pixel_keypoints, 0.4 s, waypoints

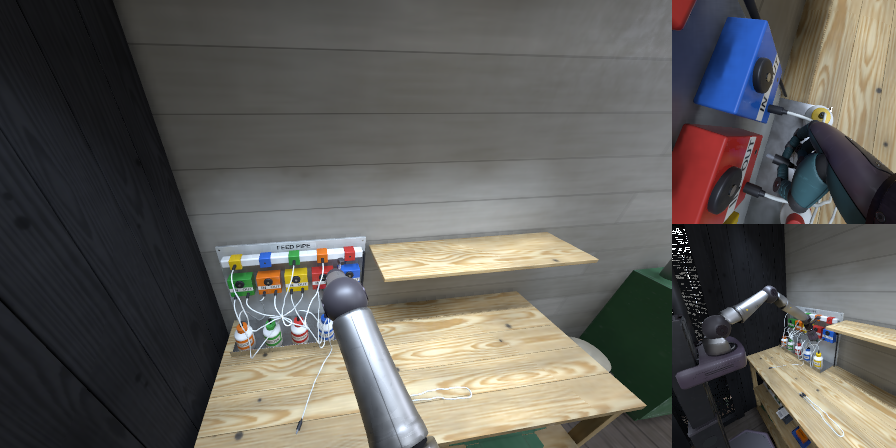R -36 327 1038, -61 36 71, 76 52 39, 1, tips 18 35 106, 19 57 108, 7 46 60, -10 44 54, -23 43 49. Base. Camera 1011, 0 -88 -47

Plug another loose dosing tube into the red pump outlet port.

R508594513491601511492602506t501511494i503486492m500499501r500500500l500499501 B500500500
